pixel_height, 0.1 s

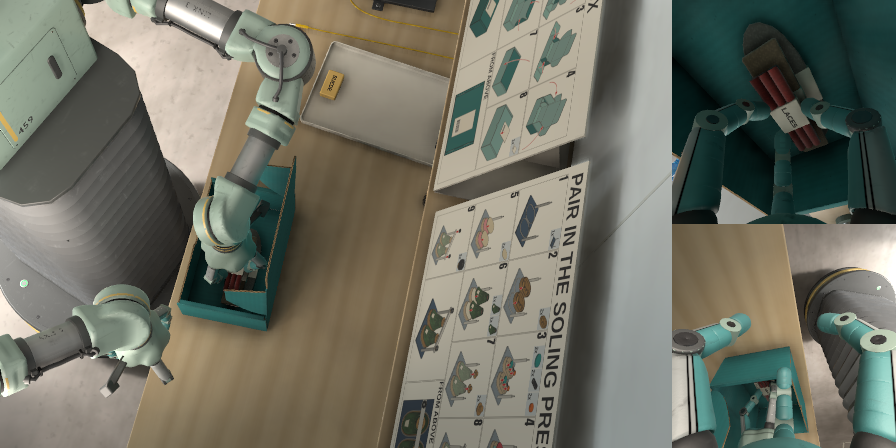R -259 1462 310, 1 100 1, -58 0 81, 74, tips 0 -45 147, 39 23 147, -39 23 146. L -135 1552 493, 0 100 0, 98 0 -19, 34, tips 0 28 147, 19 -13 145, -20 -14 146. Base. Camera 1593, 3 94 35, 100 -4 0

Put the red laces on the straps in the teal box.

R150350131500500500499t500500500i501500500m500500500 L232263041500500500503t500501500i502499500m498499500 B500500500
